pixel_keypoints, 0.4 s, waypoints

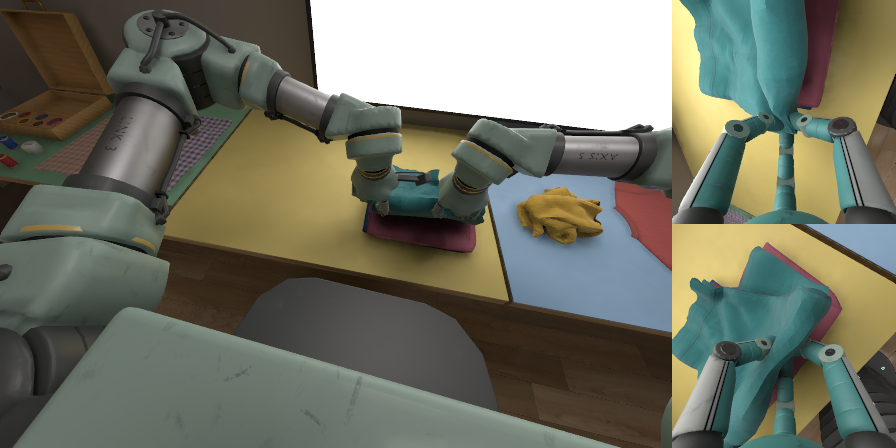R 272 -33 546, 23 29 93, -17 95 -26, 3, tips 0 -15 145, 5 4 142, -5 6 143. L 95 -60 553, 18 28 94, 34 88 -33, 4, tips 0 14 143, 6 -3 142, -10 -2 143. Base. Camera 543, 0 -58 -81

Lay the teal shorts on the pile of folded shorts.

R624468534611483530611505526t500524486i477486481m523484479 L537448537541487528535468533t500481488i476514479m528513478 B500500500
